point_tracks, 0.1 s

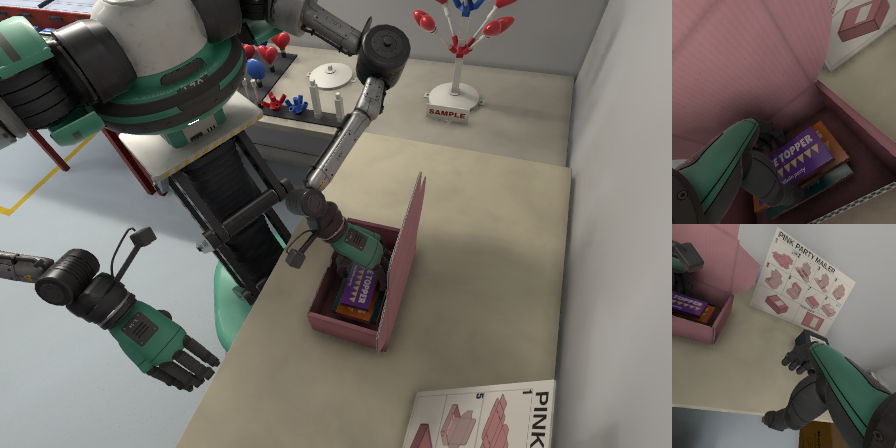R -235 207 661, 21 52 83, 77 43 -47, 73, tips 15 3 124, 21 91 125, 4 91 125, -13 91 122, -28 93 108. L 59 113 822, 11 60 79, -93 -21 29, 69, tips 16 -3 124, 21 -88 126, 4 -86 125, -13 -87 122, -28 -87 110. Base. Camera 773, -11 -60 -79
0: (151.0, 325.5, 0.561)
1: (177.3, 332.1, 0.682)
2: (211.3, 364.7, 0.639)
3: (0.015, 0.003, 0.124)
4: (0.021, 0.091, 0.125)
5: (0.004, 0.091, 0.125)
6: (-0.013, 0.091, 0.122)
7: (-0.028, 0.093, 0.108)
10: (360.1, 245.1, 0.727)
11: (343.0, 272.2, 0.835)
12: (384.4, 283.0, 0.809)
13: (0.016, -0.003, 0.124)
14: (0.021, -0.088, 0.126)
15: (0.004, -0.086, 0.125)
16: (-0.013, -0.087, 0.122)
17: (-0.028, -0.087, 0.110)
base: (0.000, 0.000, 0.000)

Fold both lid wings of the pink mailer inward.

0: (150.8, 325.5, 0.561)
1: (177.1, 332.1, 0.682)
2: (211.0, 364.6, 0.639)
4: (0.021, 0.090, 0.125)
6: (-0.012, 0.091, 0.122)
10: (360.1, 245.0, 0.727)
11: (343.1, 272.2, 0.835)
12: (384.3, 283.0, 0.809)
13: (0.015, -0.005, 0.124)
14: (0.021, -0.089, 0.126)
15: (0.004, -0.089, 0.125)
16: (-0.013, -0.089, 0.122)
17: (-0.028, -0.091, 0.109)
